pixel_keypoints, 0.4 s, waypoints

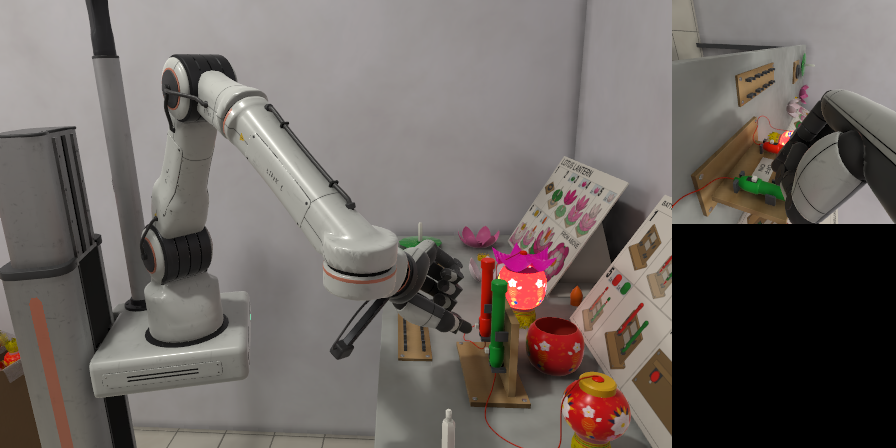R 202 158 786, 81 51 28, -17 -25 95, 0, tips 30 62 114, 25 67 176, 9 62 106, -14 57 94, -32 55 85. Camera 1285, -5 -96 -26

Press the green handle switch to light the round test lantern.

R576604495637662493632654493t500500500i500501501m500500500r500500500l500500500
